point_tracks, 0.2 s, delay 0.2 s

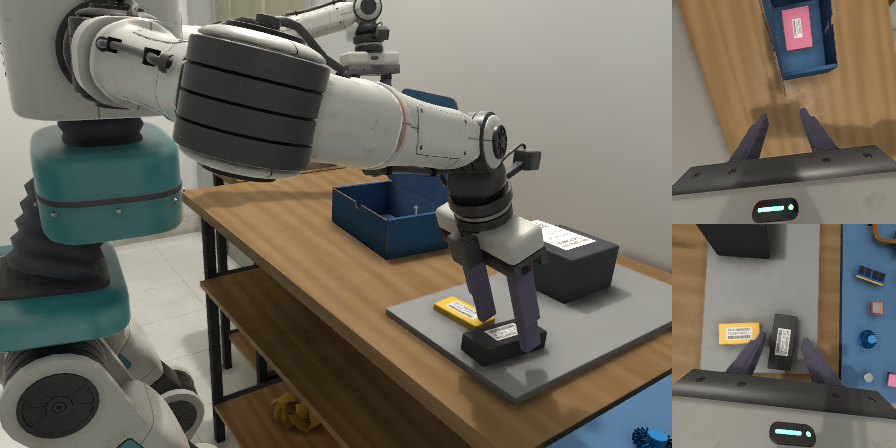R 217 127 701, 30 82 49, 45 32 -83, 67. L 85 -218 1257, 7 98 17, -90 13 -42, 60. Base. Camera 1189, 3 -94 -35
0: (489.9, 247.7, 0.643)
1: (482.6, 307.7, 0.737)
2: (531.3, 340.1, 0.665)
10: (369.3, 73.1, 1.236)
11: (356.8, 128.5, 1.240)
12: (387.3, 126.3, 1.273)
base: (0.000, 0.000, 0.000)

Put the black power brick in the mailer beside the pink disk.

0: (488.8, 253.5, 0.646)
1: (490.6, 318.4, 0.726)
2: (520.0, 338.3, 0.682)
10: (369.2, 73.0, 1.236)
11: (356.7, 128.4, 1.240)
12: (387.2, 126.2, 1.273)
